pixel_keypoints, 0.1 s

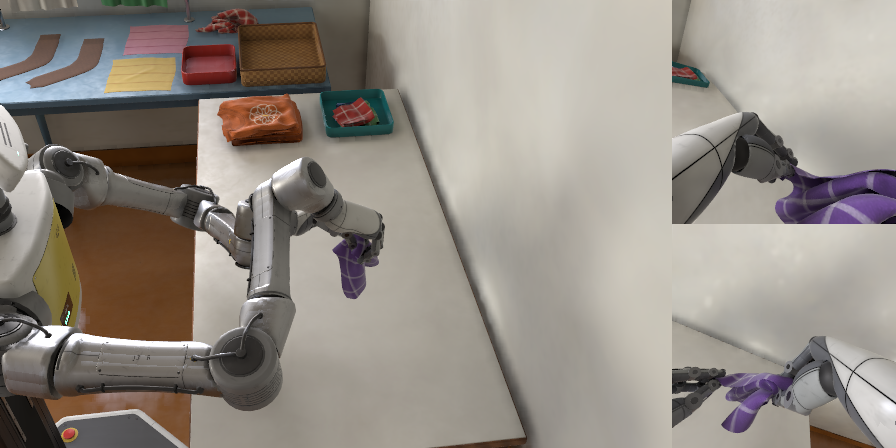R 49 49 1370, 1 64 77, 100 2 -3, 0, tips 17 41 135, 29 52 135, 6 54 136, -11 51 132. L 49 32 1497, 82 57 -1, -44 61 -66, 0, tips 18 -48 135, 28 -56 136, 6 -55 136, -11 -51 131. Base. Camera 1288, 2 -74 -68

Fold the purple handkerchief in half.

R523488497517541500527542500t504527488i492487494m499491495r500500500 L480458496519516501523507500t503475489i493516493m499510495r500500500 B500500500
